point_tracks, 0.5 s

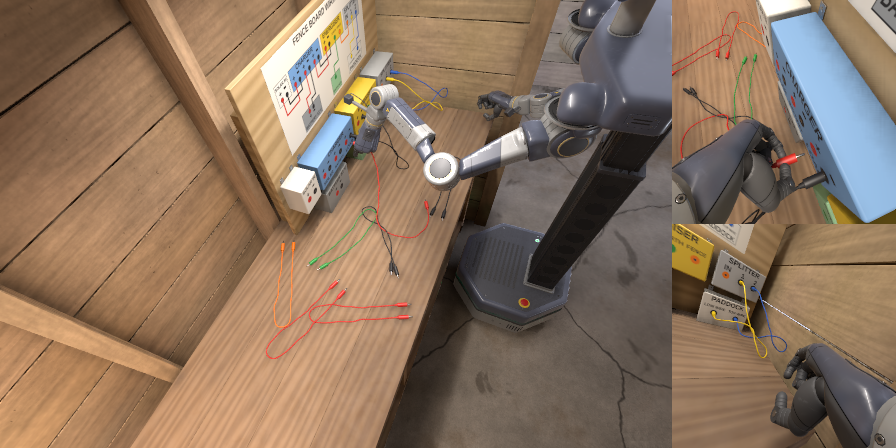R 589 -451 1397, -29 27 92, -44 -89 12, 11, tips 17 29 106, 18 65 108, 6 43 74, -10 40 66, -21 39 60. L 83 -284 1252, -7 -1 100, 30 -95 1, 1, tips 18 -35 106, 19 -56 107, 7 -45 63, -10 -43 56, -22 -42 51. Base. Camera 1047, -16 -57 -81
0: (502.3, 93.4, 1.287)
1: (482.4, 114.8, 1.395)
2: (478.6, 108.3, 1.399)
3: (0.017, 0.029, 0.106)
4: (0.018, 0.065, 0.108)
5: (0.006, 0.043, 0.074)
6: (-0.010, 0.040, 0.066)
7: (-0.021, 0.039, 0.060)
10: (362.8, 136.7, 1.132)
11: (358.8, 141.9, 1.252)
12: (357.0, 147.5, 1.252)
13: (0.018, -0.035, 0.106)
14: (0.019, -0.056, 0.107)
15: (0.007, -0.045, 0.063)
16: (-0.010, -0.043, 0.056)
17: (-0.022, -0.042, 0.051)
base: (0.000, 0.000, 0.000)

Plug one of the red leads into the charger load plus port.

0: (502.3, 93.4, 1.287)
1: (482.3, 114.8, 1.396)
2: (478.6, 108.4, 1.399)
10: (362.3, 137.0, 1.133)
11: (358.2, 142.3, 1.253)
12: (356.5, 147.5, 1.253)
13: (0.019, -0.040, 0.104)
14: (0.020, -0.051, 0.105)
15: (0.007, -0.046, 0.063)
16: (-0.011, -0.043, 0.056)
